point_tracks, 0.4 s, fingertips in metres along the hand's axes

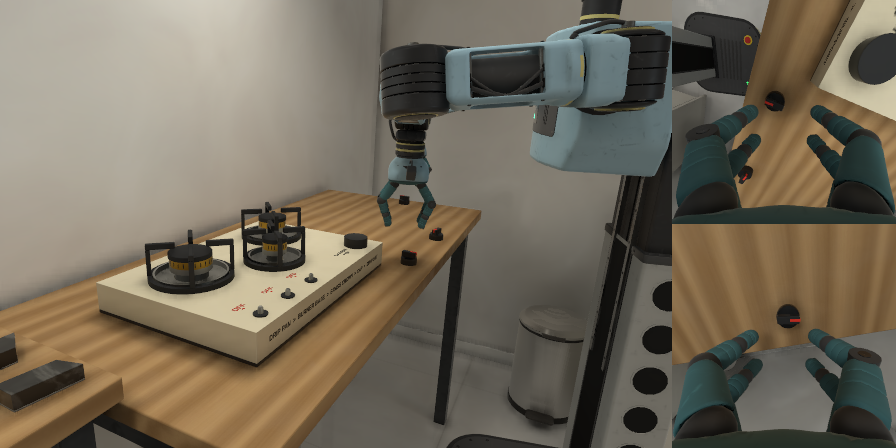R 249 -145 1560, -3 96 28, -80 -19 56, 51, tips 18 -34 131, 19 33 131, -19 33 131, -19 -33 131. L 147 -11 1000, -4 96 27, -99 -6 8, 54, tips 19 35 131, 19 -35 131, -19 -35 131, -19 35 131. Base. Camera 361, 3 -96 -28
0: (412.6, 143.3, 1.526)
1: (419.3, 181.0, 1.540)
2: (400.3, 178.0, 1.580)
3 thumb: (0.018, -0.034, 0.131)
4 index: (0.019, 0.033, 0.131)
5 middle: (-0.019, 0.033, 0.131)
6 ring: (-0.019, -0.033, 0.131)
10: (408.1, 162.1, 0.967)
11: (386.3, 217.0, 1.003)
12: (421.0, 219.1, 0.997)
13 thumb: (0.019, 0.035, 0.131)
14 index: (0.019, -0.035, 0.131)
15 middle: (-0.019, -0.035, 0.131)
16 ring: (-0.019, 0.035, 0.131)
base: (0.000, 0.000, 0.000)

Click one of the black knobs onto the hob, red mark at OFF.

10: (418.8, 172.2, 0.987)
11: (398.3, 223.9, 1.037)
12: (430.5, 229.6, 1.003)
16 ring: (-0.019, 0.035, 0.132)
